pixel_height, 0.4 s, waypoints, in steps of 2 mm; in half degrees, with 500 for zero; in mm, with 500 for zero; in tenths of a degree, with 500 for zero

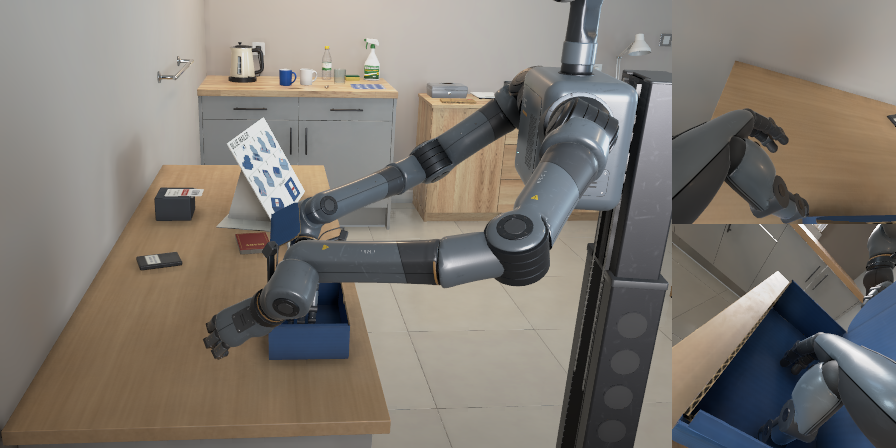R -47 701 1370, -6 100 -1, 1 -1 -100, 78, tips 17 -1 123, 28 94 125, 6 95 124, -17 94 121. L -160 602 1117, 0 60 80, 91 -33 25, 72, tips 17 -2 124, 28 -91 125, 6 -91 125, -17 -91 121. Base. Camera 1519, 1 34 94, 100 -3 0

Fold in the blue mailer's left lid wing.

R306317402500501499499t502503501i500502501m500500500r500500500 L256319456517501504501t500500500i501500500m500499500r500500499
